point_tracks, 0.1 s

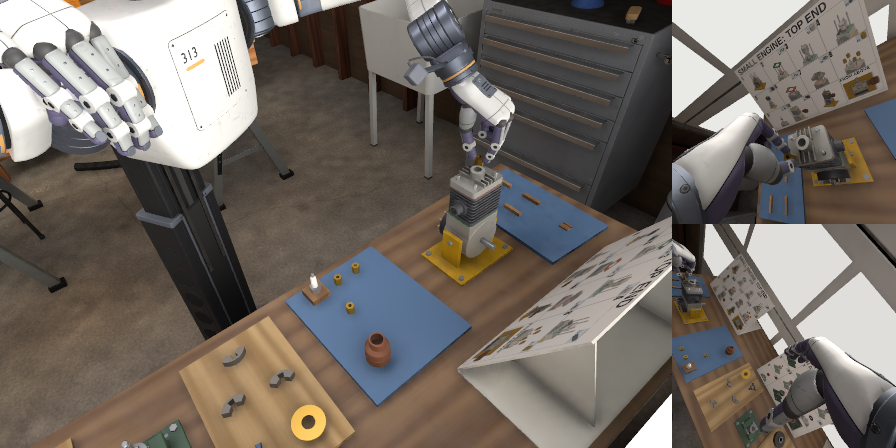R -220 -96 402, 11 74 67, 91 20 -37, 96, tips 15 -12 123, 21 106 124, 4 106 125, -13 107 122, -28 104 102. L 257 -124 769, 11 73 67, -80 -34 50, 3, tips 17 -34 125, 16 -58 126, 7 -45 63, -10 -43 56, -22 -42 51. Base. Camera 668, -10 -74 -67
0: (22.2, -24.9, 0.322)
1: (56.3, 113.0, 0.424)
2: (144.5, 127.3, 0.381)
3: (0.015, -0.012, 0.123)
4: (0.021, 0.106, 0.124)
5: (0.004, 0.106, 0.125)
6: (-0.013, 0.107, 0.122)
7: (-0.028, 0.104, 0.102)
10: (488.3, 90.1, 0.688)
11: (473.5, 151.8, 0.774)
12: (485.8, 155.1, 0.763)
13: (0.017, -0.034, 0.125)
14: (0.016, -0.058, 0.126)
15: (0.007, -0.045, 0.063)
16: (-0.010, -0.043, 0.056)
17: (-0.022, -0.042, 0.051)
base: (0.000, 0.000, 0.000)

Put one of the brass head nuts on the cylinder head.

0: (21.7, -25.2, 0.322)
1: (55.8, 113.0, 0.423)
2: (144.1, 127.3, 0.380)
10: (487.2, 89.9, 0.689)
11: (474.9, 151.1, 0.775)
12: (483.4, 156.0, 0.762)
13: (0.017, -0.046, 0.121)
14: (0.018, -0.046, 0.122)
15: (0.006, -0.044, 0.063)
16: (-0.010, -0.043, 0.055)
17: (-0.021, -0.041, 0.051)
